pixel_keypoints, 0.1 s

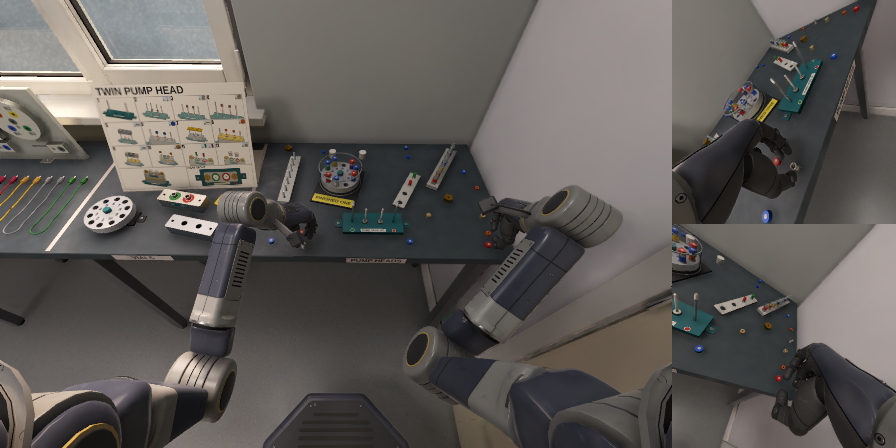R 349 28 616, 0 62 79, 27 -76 59, 6, tips 17 31 106, 18 62 108, 7 43 74, -9 41 67, -21 39 59. L -87 38 721, 0 62 78, -62 61 -49, 23, tips 15 -28 124, 24 -66 125, 6 -66 125, -10 -40 66, -22 -39 60. Base. Head 0 52. Camera 635, 0 -61 -79

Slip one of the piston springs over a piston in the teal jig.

R684462500656526497655508503t500500500i500500500m500500500r500500500l500500500 L462477513462528514470516508t500500500i500500500m500500500r500500499l500500499 B500500500
